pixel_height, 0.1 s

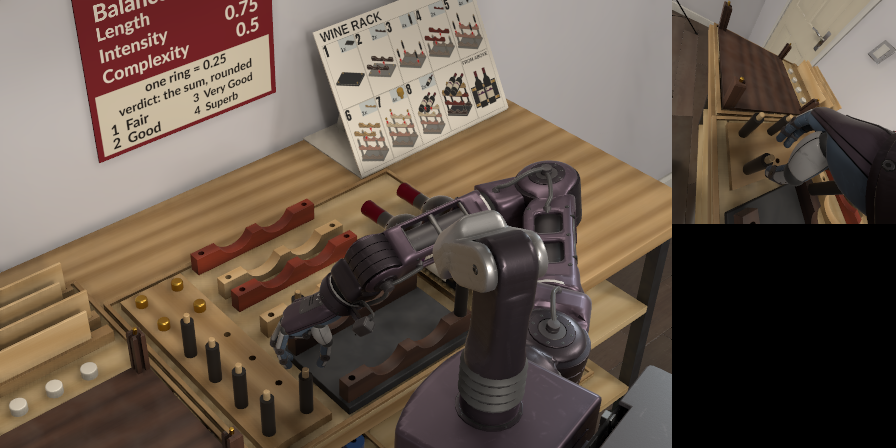R -51 1080 1093, 0 100 0, -100 0 9, 34, tips 13 16 105, 20 62 106, 5 63 105, -8 33 56, -18 32 50. Base. Camera 1209, 0 61 79, 100 1 0

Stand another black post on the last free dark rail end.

R304368111501500500501t500500500i500500500m500500500r500500500l500500500
